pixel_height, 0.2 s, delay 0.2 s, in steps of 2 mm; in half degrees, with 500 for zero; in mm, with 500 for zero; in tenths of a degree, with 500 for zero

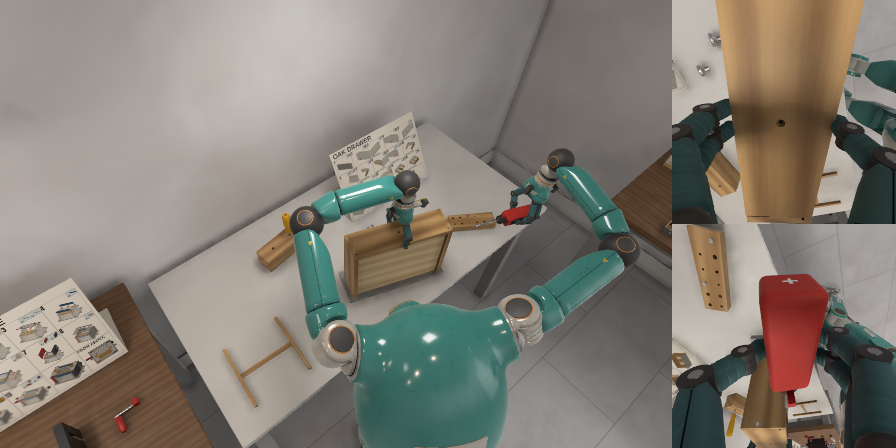R 582 1131 881, -26 96 -8, 33 1 -94, 35, tips 0 -22 142, 12 30 147, -12 29 147. L 185 1123 804, 1 100 0, 31 0 -95, 88, tips 0 52 145, 12 -53 147, -12 -53 147. Base. Camera 1403, -1 80 60, 100 2 0

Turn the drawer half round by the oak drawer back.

R516213137500500500485t500540474i500462485m500462485 L381236140500499501485t500450486i500542493m500543493 B500500500
